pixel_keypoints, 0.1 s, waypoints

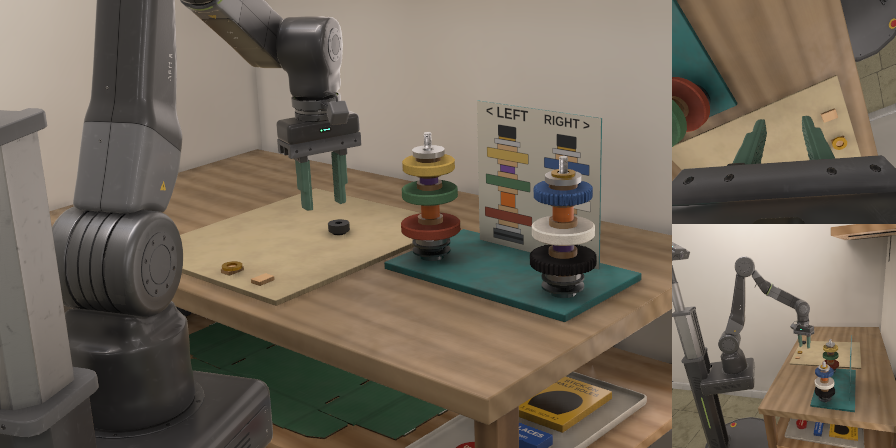R -18 -38 1625, 7 94 32, -90 20 -39, 42. Base. Camera 617, -6 -95 -32

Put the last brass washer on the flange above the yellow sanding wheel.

R462350509488464507449475509 B500500500
